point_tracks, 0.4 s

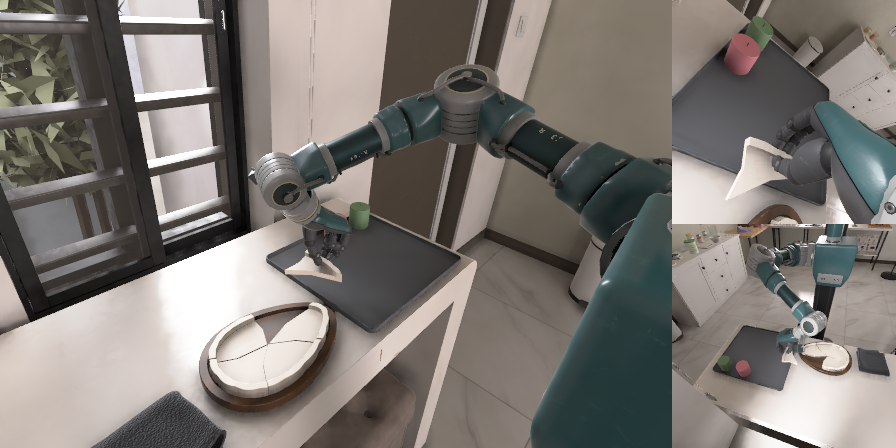R -27 67 767, -4 88 48, 75 -29 60, 6, tips 15 37 124, 24 57 126, 6 58 124, -10 43 56, -22 41 51. Base. Camera 514, 6 -87 -49
0: (322.8, 202.5, 0.709)
1: (316.4, 258.6, 0.759)
2: (326.3, 254.2, 0.774)
3: (0.015, 0.037, 0.124)
4: (0.024, 0.057, 0.126)
5: (0.006, 0.058, 0.124)
6: (-0.010, 0.043, 0.056)
7: (-0.022, 0.041, 0.051)
base: (0.000, 0.000, 0.000)

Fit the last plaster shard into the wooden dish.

0: (301.1, 212.2, 0.671)
1: (299.6, 271.9, 0.717)
2: (303.3, 266.3, 0.734)
3: (0.017, 0.048, 0.120)
4: (0.023, 0.050, 0.123)
5: (0.006, 0.053, 0.123)
7: (-0.021, 0.042, 0.051)
